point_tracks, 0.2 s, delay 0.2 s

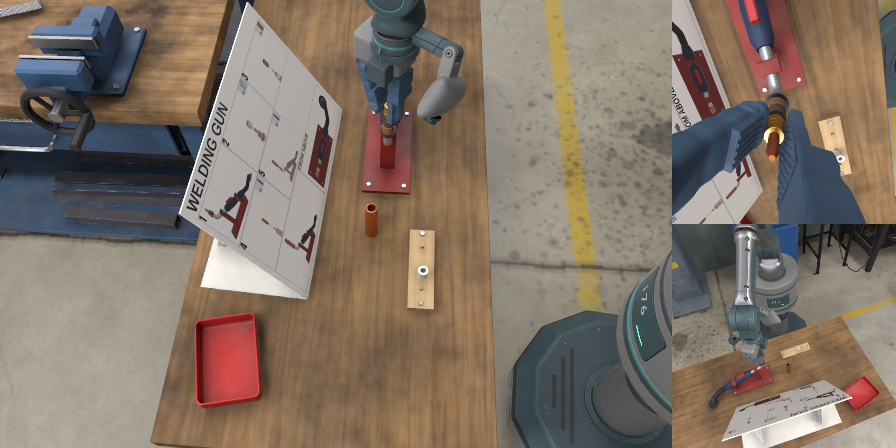R 90 -179 919, 6 50 87, 77 53 -35, 14. Base. Camera 928, -6 -49 -87
0: (394.0, 53.5, 0.815)
1: (383.1, 105.4, 0.925)
2: (400.4, 115.2, 0.913)
base: (0.000, 0.000, 0.000)

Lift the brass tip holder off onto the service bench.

0: (394.4, 49.8, 0.815)
1: (382.6, 107.5, 0.920)
2: (402.3, 106.6, 0.918)
